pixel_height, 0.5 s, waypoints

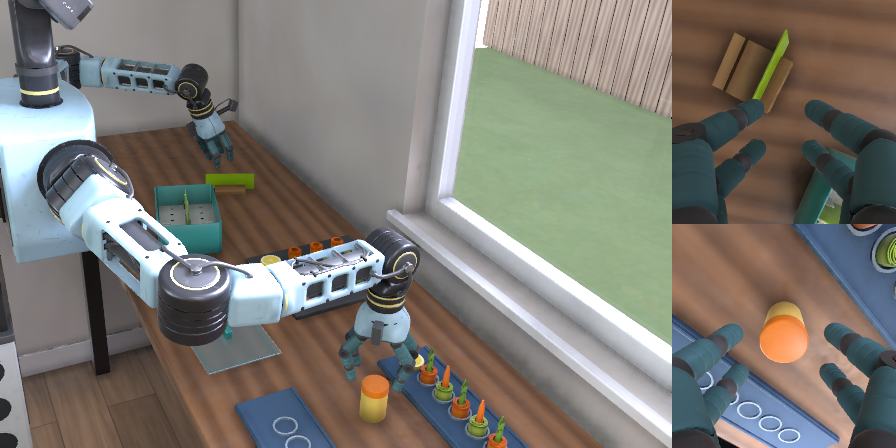R 112 764 943, -1 100 1, 96 1 -27, 60, tips 19 -38 131, 19 38 131, -19 38 131, -19 -38 131. L -254 731 1726, 24 94 26, 57 8 -82, 29, tips 18 23 131, 19 -23 131, -19 -23 131, -19 23 131. Base. Camera 856, 3 47 88, 100 -6 0

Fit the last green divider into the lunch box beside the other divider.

R376371092500500500501t500501500i500500500m500500500r500500500 L227151118486538527501i500500500m500500500r500501500 B500500500
